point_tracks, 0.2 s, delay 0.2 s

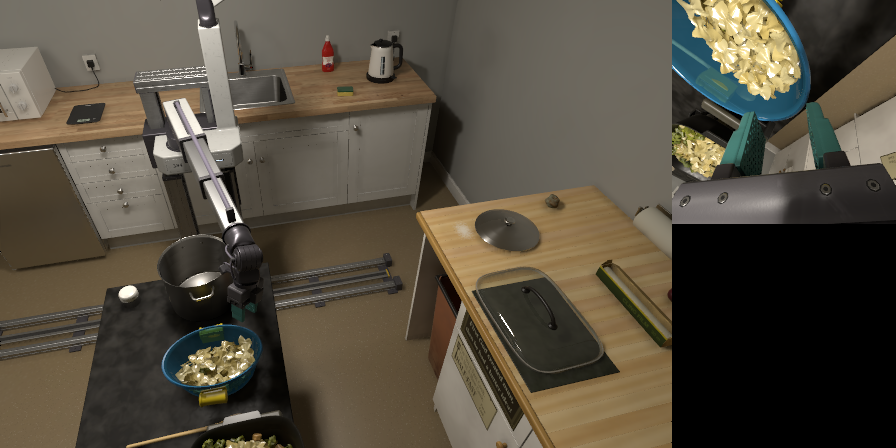R -263 251 1288, -14 87 47, 50 -35 80, 43. Base. Camera 2107, 0 -75 -67
0: (245.6, 276.1, 1.232)
1: (236.4, 315.7, 1.263)
2: (250.7, 304.8, 1.313)
base: (0.000, 0.000, 0.000)

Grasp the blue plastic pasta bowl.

0: (247.5, 287.9, 1.263)
1: (238.8, 326.1, 1.295)
2: (252.7, 315.0, 1.345)
